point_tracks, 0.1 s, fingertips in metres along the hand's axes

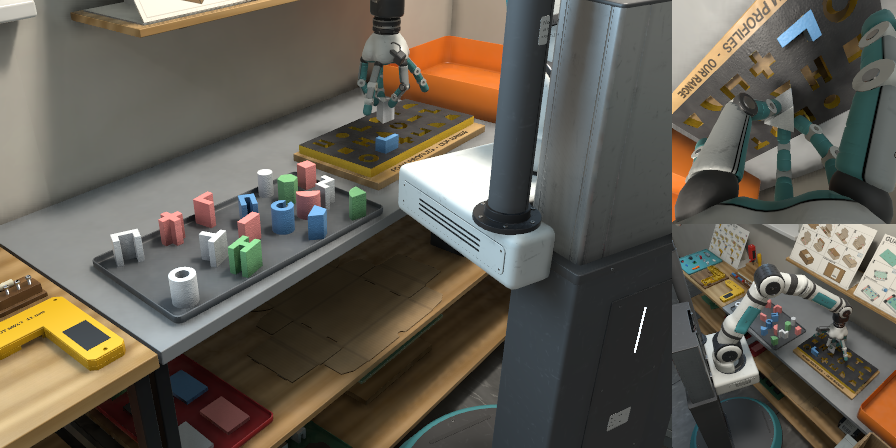R 108 -277 1558, 1 88 47, -76 -30 58, 24, tips 0 -19 146, 106 -35 135, 12 16 146, -12 16 147, -105 -34 135. Base. Camera 1410, -2 -88 -48
0: (385.1, 44.6, 1.502)
1: (391.5, 100.6, 1.545)
2: (375.9, 96.7, 1.570)
3 thumb: (0.000, -0.019, 0.146)
4 index: (0.106, -0.035, 0.135)
5 middle: (0.012, 0.016, 0.146)
6 ring: (-0.012, 0.016, 0.147)
7 little: (-0.105, -0.034, 0.135)
base: (0.000, 0.000, 0.000)

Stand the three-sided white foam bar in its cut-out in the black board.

0: (381.8, 47.8, 1.510)
1: (391.1, 103.1, 1.549)
2: (376.8, 100.7, 1.574)
3 thumb: (0.000, -0.018, 0.146)
4 index: (0.105, -0.035, 0.135)
5 middle: (0.010, 0.015, 0.146)
6 ring: (-0.010, 0.016, 0.146)
7 little: (-0.106, -0.035, 0.134)
